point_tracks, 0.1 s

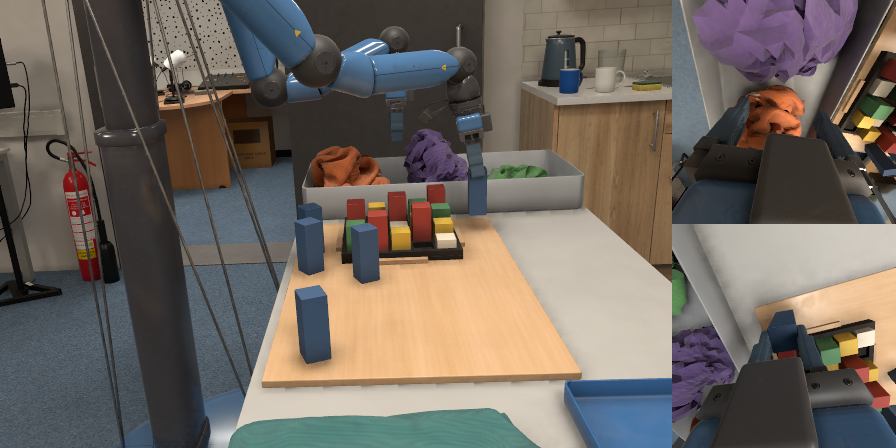R 305 -120 1360, 23 93 29, -13 32 -94, 37. L 154 -231 1596, 6 95 32, -4 32 -95, 94. Base. Camera 480, -6 -95 -32
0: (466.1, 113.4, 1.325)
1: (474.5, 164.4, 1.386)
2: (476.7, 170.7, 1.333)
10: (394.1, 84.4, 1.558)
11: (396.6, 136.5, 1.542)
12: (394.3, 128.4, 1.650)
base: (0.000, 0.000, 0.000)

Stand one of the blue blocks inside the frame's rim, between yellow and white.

0: (467.4, 102.2, 1.274)
1: (475.9, 156.4, 1.330)
2: (478.2, 161.4, 1.286)
10: (393.9, 84.2, 1.557)
11: (396.4, 136.3, 1.541)
12: (394.2, 128.2, 1.649)
